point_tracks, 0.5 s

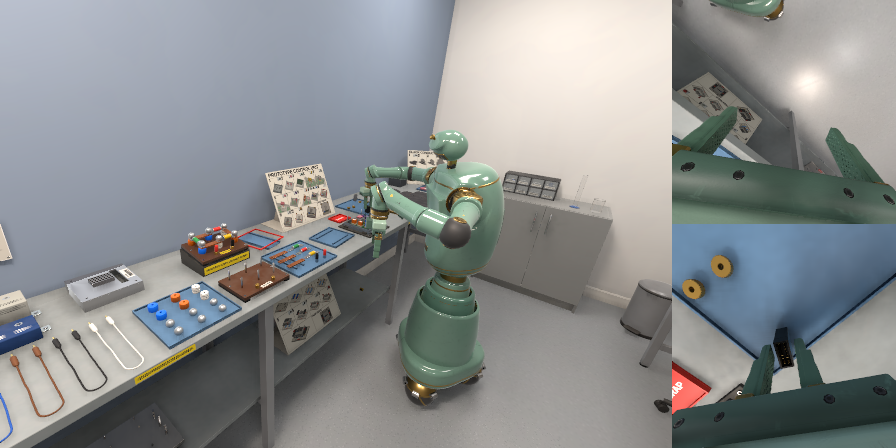R 192 -104 1893, -7 93 37, 91 -9 40, 26. L 148 87 1181, -7 93 37, -7 36 -93, 110. Base. Camera 627, 7 -93 -37
0: (369.1, 186.4, 1.849)
1: (363.5, 205.9, 1.884)
2: (370.2, 205.4, 1.902)
10: (378.2, 216.3, 1.137)
11: (375.2, 254.0, 1.120)
12: (373.5, 239.1, 1.241)
base: (0.000, 0.000, 0.000)

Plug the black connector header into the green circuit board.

0: (369.4, 184.0, 1.844)
1: (365.7, 203.5, 1.884)
2: (368.7, 203.3, 1.892)
